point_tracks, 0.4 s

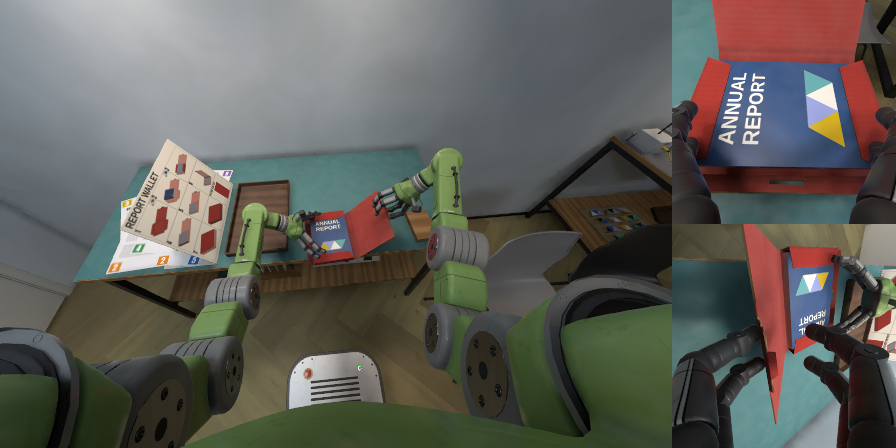R 167 -46 809, -61 51 61, -79 -29 -55, 40, tips 18 -28 147, 18 28 147, -18 28 147, -18 -28 147. L -64 38 881, 79 24 57, 16 81 -56, 126, tips 18 89 135, 18 -86 139, -18 -92 136, -18 93 135. Base. Head -5 55. Camera 783, 0 -57 -82
0: (408.1, 190.5, 0.736)
1: (386.7, 212.9, 0.825)
2: (375.5, 207.6, 0.792)
3: (0.018, -0.028, 0.147)
4: (0.018, 0.028, 0.147)
5: (-0.018, 0.028, 0.147)
6: (-0.018, -0.028, 0.147)
10: (291.3, 225.4, 0.813)
11: (320.9, 248.9, 0.840)
12: (316.6, 217.8, 0.922)
13: (0.018, 0.089, 0.135)
14: (0.018, -0.086, 0.139)
15: (-0.018, -0.092, 0.136)
16: (-0.018, 0.093, 0.135)
base: (0.000, 0.000, 0.000)
head: (-0.088, 0.959)

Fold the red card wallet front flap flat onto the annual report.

0: (408.0, 190.4, 0.736)
1: (386.6, 212.8, 0.826)
2: (375.5, 207.6, 0.793)
10: (291.8, 226.3, 0.816)
11: (321.3, 249.7, 0.843)
12: (317.0, 218.6, 0.925)
13: (0.018, 0.092, 0.134)
14: (0.018, -0.092, 0.134)
15: (-0.018, -0.092, 0.134)
16: (-0.018, 0.093, 0.134)
head: (-0.090, 0.959)
